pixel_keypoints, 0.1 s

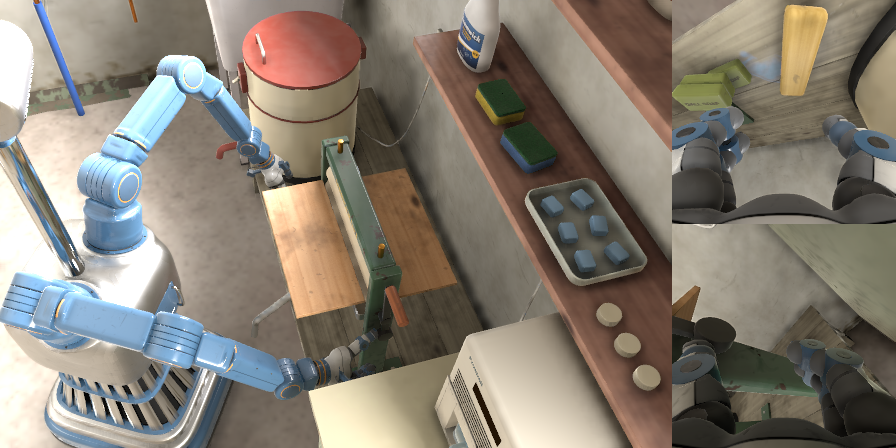R 78 337 1561, 89 -6 45, -9 95 31, 71, tips 0 -77 113, 6 12 112, -16 21 117. L -158 -124 2054, 45 55 71, 5 -81 59, 73, tips 0 49 116, 15 -47 118, -16 -47 117. Camera 2163, 3 -59 -80

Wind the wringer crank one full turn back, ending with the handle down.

R506706505551675507547716504t500505503i501500500m500500500 L430406500451423502448460499t500501500i500499500m500500500
